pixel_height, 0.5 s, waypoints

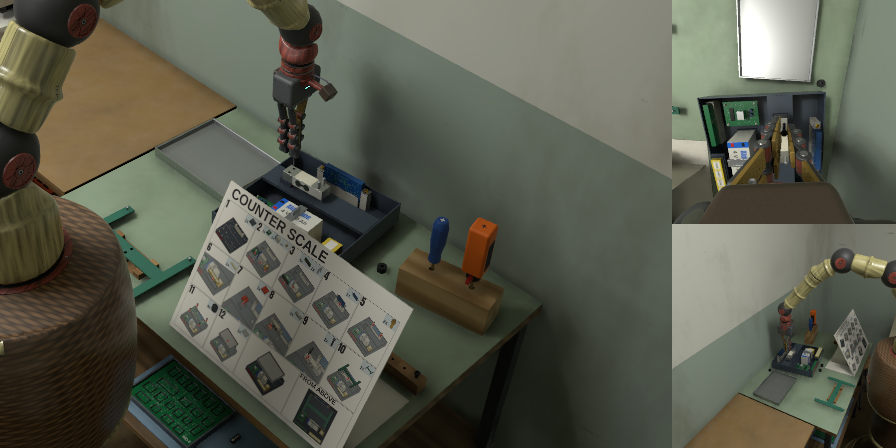R 5 1215 1622, 0 100 0, 61 0 79, 9. Base. Camera 1367, 5 66 75, 100 -8 0

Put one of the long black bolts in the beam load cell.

R292147143500500500492 B500500500
